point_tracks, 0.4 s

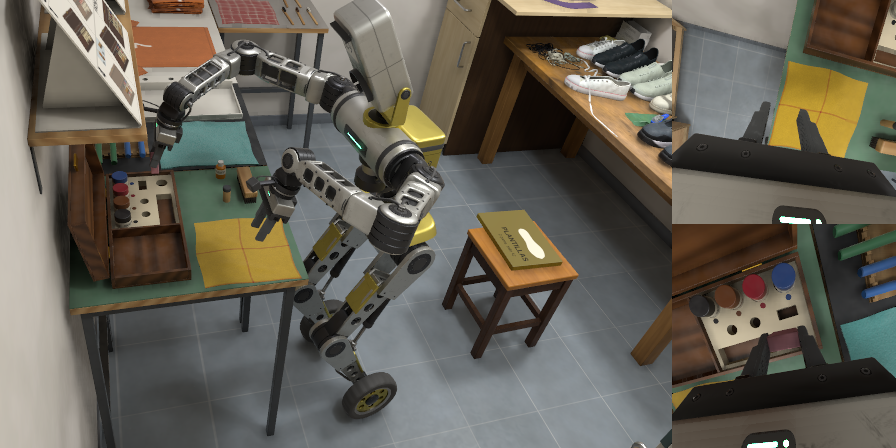R -508 -183 1697, -46 71 53, -22 -67 71, 38. L -184 13 1454, -49 73 48, -30 -65 70, 38. Base. Camera 1965, 14 -75 -65
0: (166.5, 122.8, 1.634)
1: (153.1, 163.4, 1.676)
2: (153.0, 151.2, 1.718)
10: (280.1, 190.6, 1.397)
11: (255.3, 220.6, 1.475)
12: (260.4, 236.7, 1.434)
base: (0.000, 0.000, 0.000)

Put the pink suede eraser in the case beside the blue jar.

0: (153.3, 134.4, 1.663)
1: (141.3, 174.3, 1.706)
2: (139.9, 163.0, 1.743)
10: (280.0, 190.7, 1.397)
11: (255.3, 220.6, 1.475)
12: (260.4, 236.8, 1.434)
